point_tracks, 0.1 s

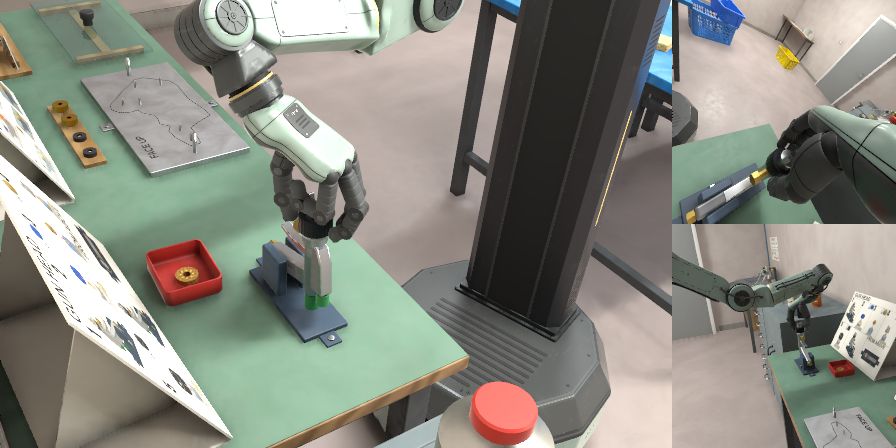R -26 -10 971, -5 80 59, 91 28 -30, 48, tips 20 23 149, 31 90 150, 8 90 150, -13 48 80. Base. Camera 747, 5 -80 -60
0: (317.6, 131.8, 0.899)
1: (290.1, 207.7, 0.981)
2: (339.2, 222.7, 0.960)
3: (0.020, 0.023, 0.149)
4: (0.031, 0.090, 0.150)
5: (0.008, 0.090, 0.150)
6: (-0.013, 0.048, 0.080)
base: (0.000, 0.000, 0.000)

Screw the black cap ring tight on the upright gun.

0: (317.7, 132.1, 0.899)
1: (292.0, 208.4, 0.981)
2: (337.5, 222.4, 0.961)
3: (0.020, 0.026, 0.149)
4: (0.031, 0.085, 0.149)
5: (0.008, 0.087, 0.150)
